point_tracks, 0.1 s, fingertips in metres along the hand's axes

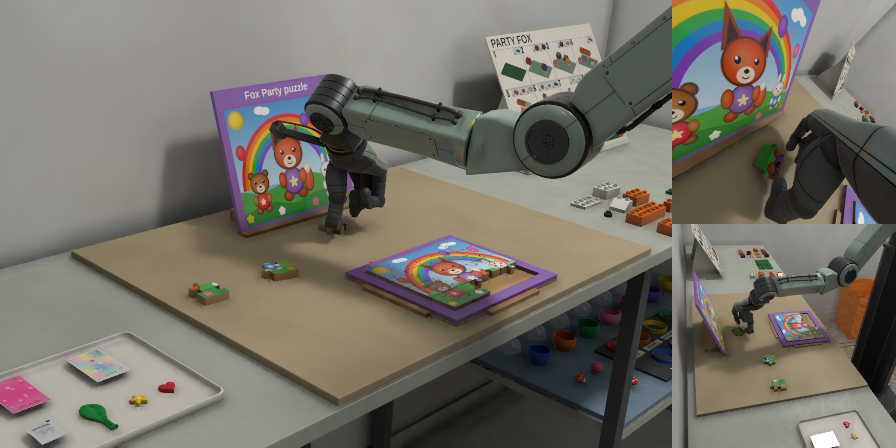R 19 -2 1617, -5 93 35, 42 -30 86, 30, tips 22 22 129, 22 90 131, 8 52 89, -13 49 80. Base. Camera 585, 6 -94 -35
0: (350.6, 152.9, 1.575)
1: (340.2, 226.6, 1.596)
2: (352.5, 217.6, 1.639)
3 thumb: (0.022, 0.022, 0.129)
4 index: (0.022, 0.090, 0.131)
5 middle: (0.008, 0.052, 0.089)
6 ring: (-0.013, 0.049, 0.080)
base: (0.000, 0.000, 0.000)

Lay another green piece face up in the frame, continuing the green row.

0: (349.2, 158.0, 1.579)
1: (338.7, 231.4, 1.600)
2: (351.1, 222.3, 1.643)
3 thumb: (0.021, 0.022, 0.129)
4 index: (0.022, 0.091, 0.131)
6 ring: (-0.013, 0.049, 0.079)
